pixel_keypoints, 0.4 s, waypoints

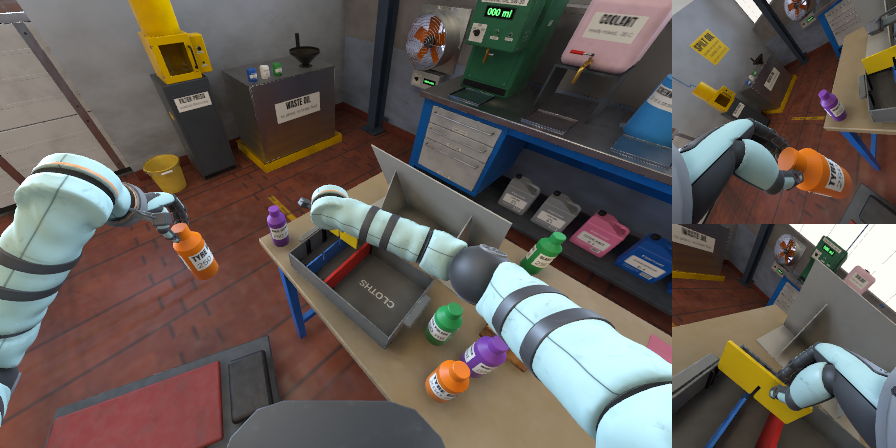R 25 11 708, -11 59 80, 68 -54 50, 0, tips 13 33 104, 18 43 105, 2 44 105. L -309 14 499, 0 69 72, 9 72 -69, 21, tips 13 -23 104, 18 -58 105, 4 -55 105. Base. Head 0 45. Camera 1503, 0 -69 -72

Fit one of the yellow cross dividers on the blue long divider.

R515463507505508507510503507t506534479i497477486m502489494 L310434498340516509345502488t502480493i498517494m500504499 B500500500
